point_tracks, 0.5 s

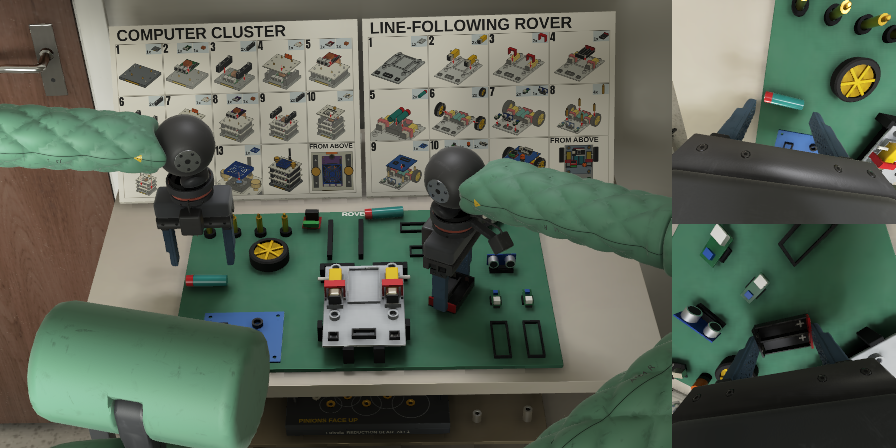R 176 95 1702, 4 77 63, -49 57 -66, 71. L -206 49 1721, 5 77 63, 100 -2 -5, 75. Camera 1190, -4 -77 -64
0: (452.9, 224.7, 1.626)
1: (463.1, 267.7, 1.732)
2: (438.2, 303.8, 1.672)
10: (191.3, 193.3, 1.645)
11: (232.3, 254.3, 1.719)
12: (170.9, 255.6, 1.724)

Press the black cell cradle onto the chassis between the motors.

0: (453.0, 216.2, 1.616)
1: (462.0, 261.8, 1.719)
2: (439.7, 294.0, 1.665)
10: (191.2, 193.4, 1.645)
11: (232.2, 254.3, 1.719)
12: (170.9, 255.6, 1.724)
